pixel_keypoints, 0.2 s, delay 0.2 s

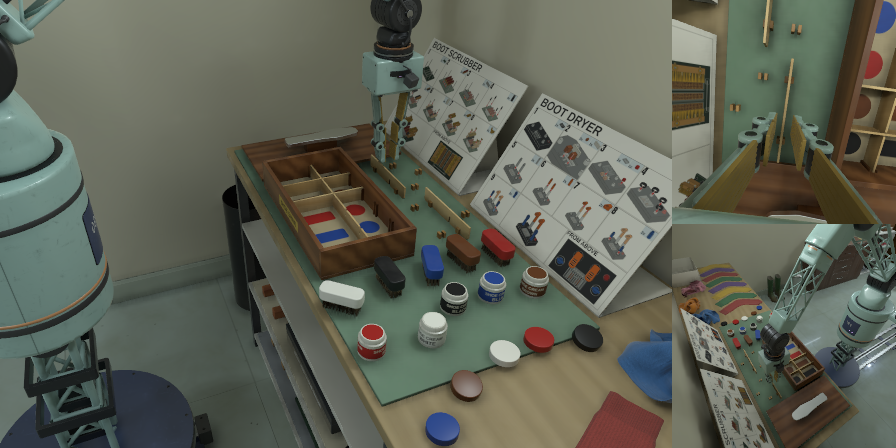R 129 -185 1392, 0 83 56, -92 21 -32, 24. Base. Camera 1525, 0 -83 -56

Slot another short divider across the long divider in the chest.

R552339513 B500500500
